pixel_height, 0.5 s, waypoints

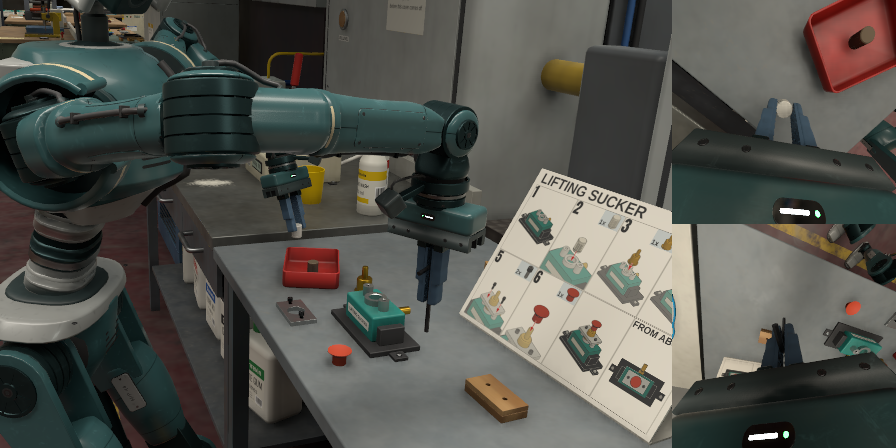R 136 354 825, 0 100 1, -81 -1 59, 4. L -64 488 1478, 27 94 -20, -60 0 -80, 20. Base. Camera 547, 1 31 95, 100 -5 0

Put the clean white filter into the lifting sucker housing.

R429291192500500500496 L322228107500494500480
